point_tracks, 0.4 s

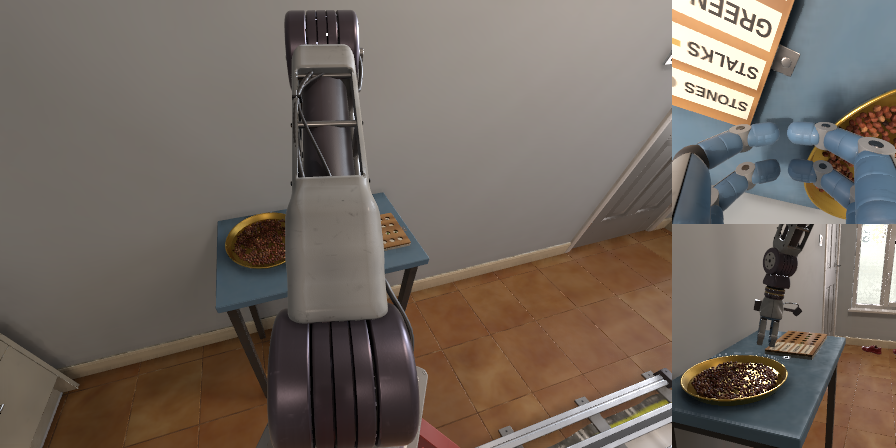R -65 0 994, -12 63 77, -77 43 -48, 6, tips 18 -11 130, 18 11 130, -18 11 130, -18 -11 131. Head -69 42. Camera 707, 0 -75 -66
0: (318.7, 198.5, 0.902)
1: (319.0, 221.4, 1.000)
2: (313.0, 224.6, 0.988)
3: (0.018, -0.011, 0.130)
4: (0.018, 0.011, 0.130)
5: (-0.018, 0.011, 0.130)
6: (-0.018, -0.011, 0.131)
head: (-1.198, 0.727)

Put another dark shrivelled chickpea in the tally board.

0: (286.6, 200.3, 0.903)
1: (289.7, 223.2, 1.001)
2: (283.5, 226.5, 0.988)
3: (0.018, -0.012, 0.130)
4: (0.018, 0.011, 0.131)
5: (-0.018, 0.012, 0.131)
